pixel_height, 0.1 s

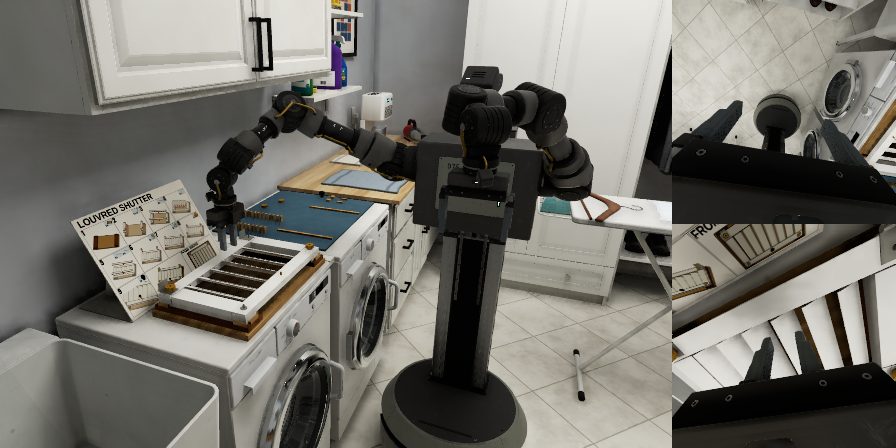R -325 573 1290, 0 100 0, 55 0 83, 31. L 275 355 868, 0 100 0, -92 0 40, 110. Base. Camera 692, 0 37 93, 100 0 0

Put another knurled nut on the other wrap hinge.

R227244118500500500500 L471230336500500500500 B466500500
